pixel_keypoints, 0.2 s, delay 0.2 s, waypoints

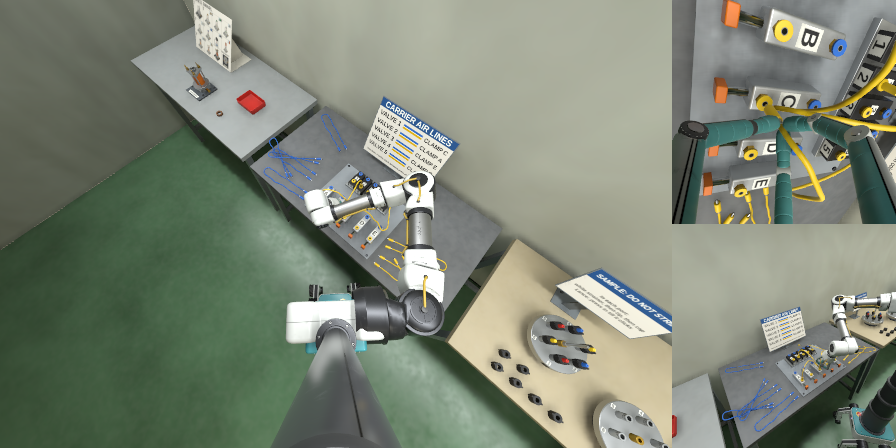R 43 -58 1124, 41 9 91, 74 -61 -27, 3, tips 0 -11 199, 5 2 201, -6 3 201. Base. Head -2 69. Camera 1144, 0 -36 -93

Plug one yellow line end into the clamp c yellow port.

R498477508507483505508481509t500507498i488494495m513493495 B499499500
